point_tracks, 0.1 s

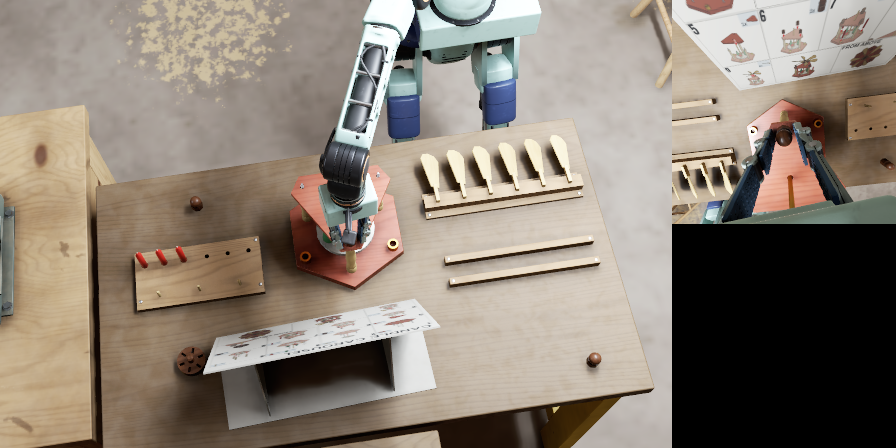R 27 24 1718, 4 44 90, -96 27 -9, 34. Base. Camera 1747, -4 -43 -90
0: (347.6, 207.2, 1.610)
1: (362.4, 231.6, 1.721)
2: (335.6, 239.1, 1.716)
base: (0.000, 0.000, 0.000)

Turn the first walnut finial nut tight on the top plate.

0: (347.4, 207.6, 1.610)
1: (359.2, 226.7, 1.725)
2: (338.7, 244.0, 1.711)
